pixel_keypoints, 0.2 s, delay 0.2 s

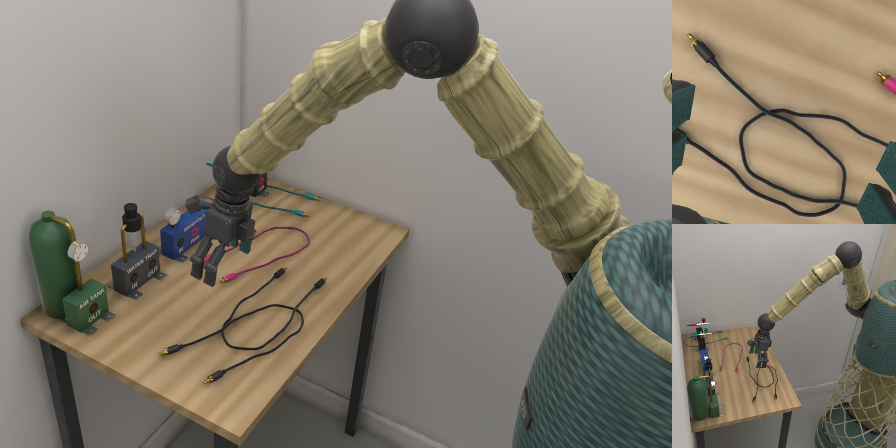R -228 78 1321, -23 76 61, 44 -48 76, 112. Base. Camera 1856, 9 -82 -57

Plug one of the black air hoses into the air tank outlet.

R373517504365606517371572484 B500500500
